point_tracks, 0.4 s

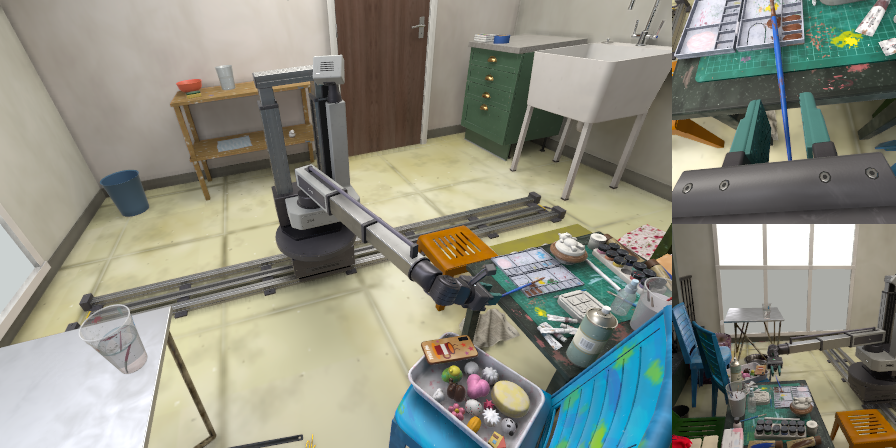R 463 211 982, 89 15 42, 29 51 -81, 31. Base. Camera 797, -8 -82 -56
0: (460.2, 290.6, 0.931)
1: (483.9, 287.6, 1.003)
2: (495.3, 299.2, 0.962)
base: (0.000, 0.000, 0.000)

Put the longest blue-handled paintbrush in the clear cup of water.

0: (462.2, 290.8, 0.939)
1: (483.3, 292.3, 1.013)
2: (493.0, 302.3, 0.978)
